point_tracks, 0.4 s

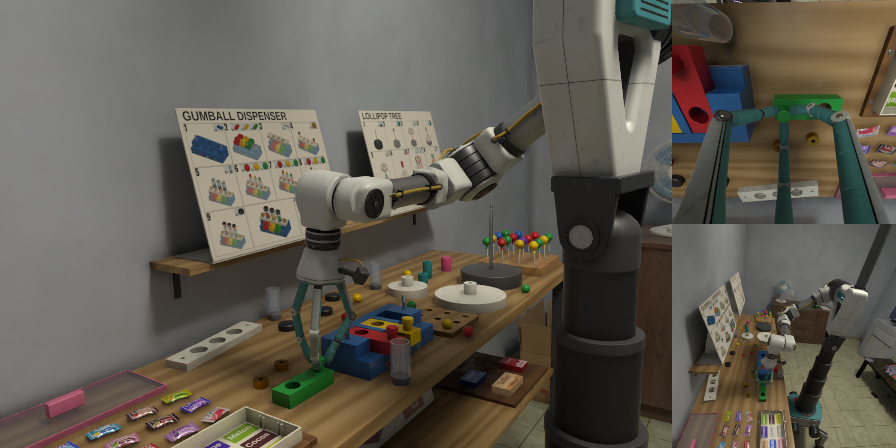R -31 235 977, -4 97 22, -92 4 -38, 18, tips 0 -15 200, 13 8 200, -13 8 200. Base. Camera 1235, -4 -99 -16
0: (319.9, 292.2, 0.951)
1: (327.4, 355.7, 0.984)
2: (307.2, 358.7, 0.970)
3: (0.000, -0.015, 0.200)
4: (0.013, 0.008, 0.200)
5: (-0.013, 0.008, 0.200)
base: (0.000, 0.000, 0.000)

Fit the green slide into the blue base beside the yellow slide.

0: (320.9, 280.4, 0.948)
1: (324.1, 345.2, 0.978)
2: (312.8, 346.6, 0.970)
3: (0.000, -0.002, 0.194)
4: (-0.005, -0.003, 0.192)
5: (0.006, -0.003, 0.192)
